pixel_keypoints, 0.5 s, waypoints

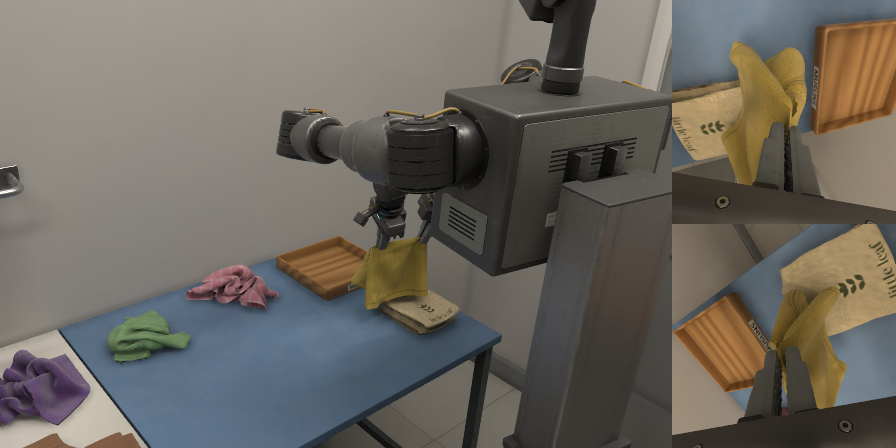R 227 34 1708, -27 71 65, 33 70 -63, 7. L 116 49 1665, -8 69 72, -36 -70 62, 3. Base. Camera 1755, 4 -91 -41

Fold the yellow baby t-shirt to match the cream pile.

R593450551571493546577505545 L548466536537511532540516536 B500500500
